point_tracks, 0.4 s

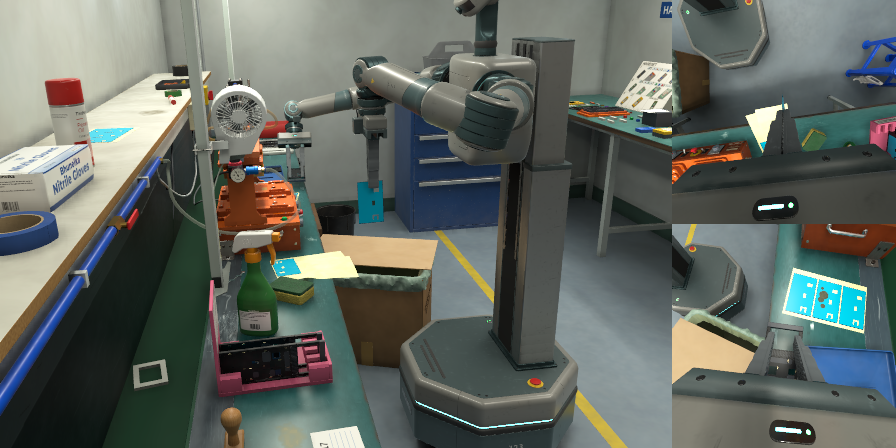R -151 -185 2299, 6 97 -22, -100 5 -6, 35. L 90 -100 1459, 4 95 32, 11 32 -94, 0. Base. Camera 632, -3 -94 -33
0: (293.9, 144.4, 2.326)
1: (302.5, 173.9, 2.301)
2: (287.9, 174.5, 2.298)
10: (371.4, 132.1, 1.420)
11: (372.9, 182.6, 1.450)
12: (371.4, 180.4, 1.469)
base: (0.000, 0.000, 0.000)

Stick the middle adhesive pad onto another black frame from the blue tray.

0: (294.0, 145.2, 2.322)
1: (304.5, 174.5, 2.299)
2: (288.2, 175.5, 2.293)
10: (371.3, 132.0, 1.420)
11: (372.9, 182.6, 1.449)
12: (371.4, 180.4, 1.469)
